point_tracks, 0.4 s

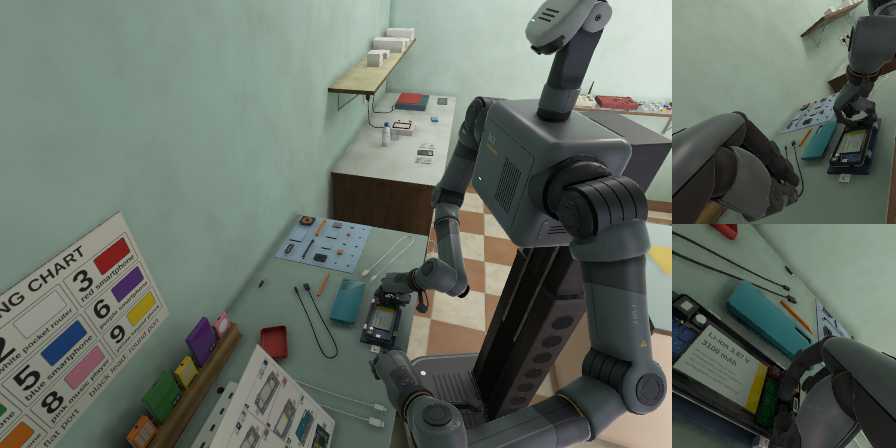R 171 238 1078, 5 67 74, -88 -32 35, 4, tips 17 31 108, 25 59 109, 6 45 64, -14 42 57. L 119 317 749, -7 47 88, 40 82 -40, 0, tips 16 -41 123, 24 -52 125, 6 -51 124, -13 -52 121. Base. Camera 1687, -3 -80 -60
0: (393.4, 278.7, 0.989)
1: (394.1, 301.8, 1.074)
2: (386.7, 298.6, 1.082)
3: (0.017, 0.031, 0.108)
4: (0.025, 0.059, 0.109)
5: (0.006, 0.045, 0.064)
6: (-0.014, 0.042, 0.057)
10: (404.4, 365.2, 0.643)
11: (392.6, 376.0, 0.745)
12: (388.3, 366.7, 0.753)
13: (0.016, -0.041, 0.123)
14: (0.024, -0.052, 0.125)
15: (0.006, -0.051, 0.124)
16: (-0.013, -0.052, 0.121)
base: (0.000, 0.000, 0.000)

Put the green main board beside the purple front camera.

0: (393.7, 279.7, 0.988)
1: (393.7, 302.5, 1.074)
2: (387.6, 299.9, 1.080)
3: (0.018, 0.038, 0.105)
4: (0.025, 0.053, 0.106)
6: (-0.013, 0.043, 0.057)
10: (404.4, 365.1, 0.643)
11: (392.6, 376.0, 0.745)
12: (388.2, 366.7, 0.753)
13: (0.016, -0.044, 0.122)
14: (0.024, -0.050, 0.124)
15: (0.006, -0.050, 0.124)
